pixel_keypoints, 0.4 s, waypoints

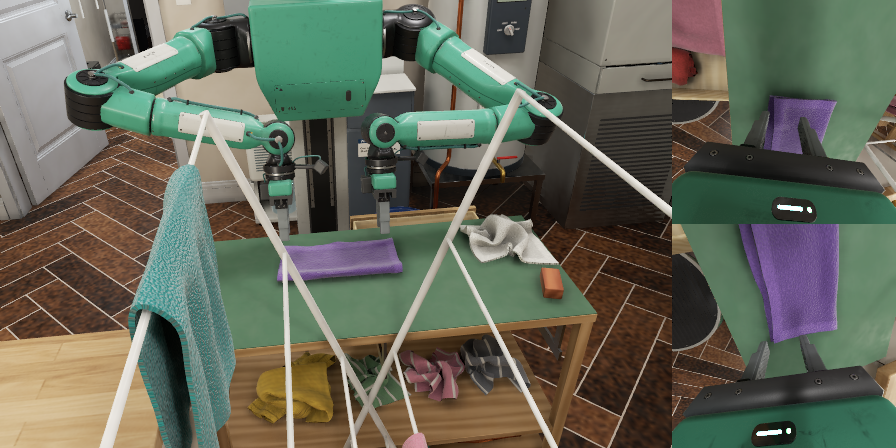R -113 17 1192, 5 96 27, 6 26 -96, 45. L 105 1 1201, 6 96 28, 5 28 -96, 44. Base. Camera 1531, -4 -85 -53

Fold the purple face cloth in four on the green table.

R442419477448490485446505485 L546405477550493484545476489 B500500500
